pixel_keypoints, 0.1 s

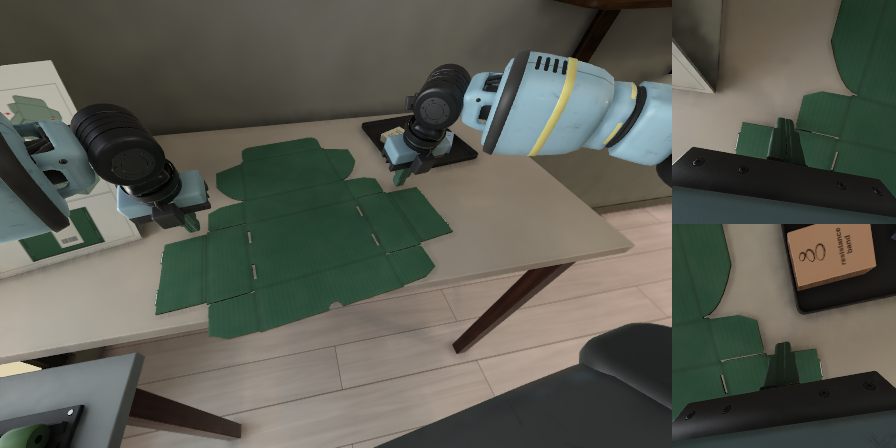R 141 -99 578, -9 44 89, 94 -25 22, 0. L -270 1 488, -9 44 89, 94 -25 22, 0. Base. Head -17 48. Camera 393, 0 -67 -74

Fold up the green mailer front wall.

R574369441543440439568431456 L328444437376497459342502445 B500500500 E500499
